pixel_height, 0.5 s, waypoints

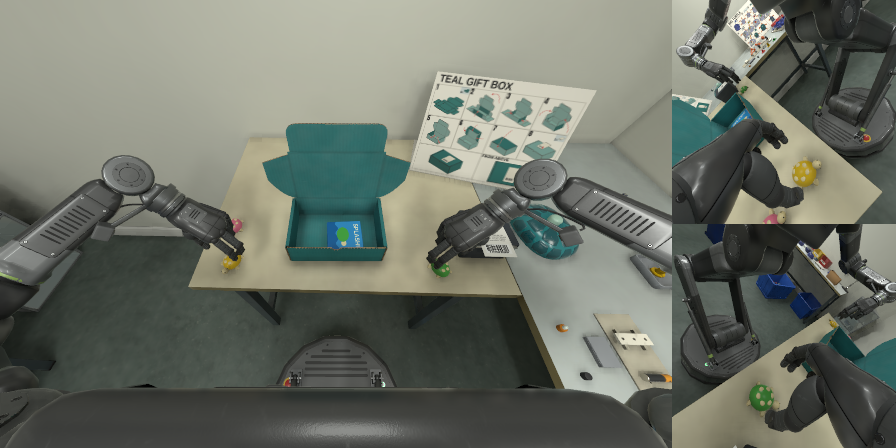R 272 480 242, 0 100 0, -93 0 -36, 68, tips 15 6 124, 23 89 125, 6 89 125, -10 40 66, -22 39 60. L -279 480 260, 0 100 0, -96 0 29, 68, tips 15 -5 124, 24 -88 126, 6 -88 126, -10 -40 66, -21 -39 60. Base. Head 0 52. Camera 557, 0 82 57, 100 0 0

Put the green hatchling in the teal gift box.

R450255079500501500499t500499500i500499500m500499500r500500499l500500499 L220249077500500500499t500500500i500500500m500500500r500500500l500500499 B500500500
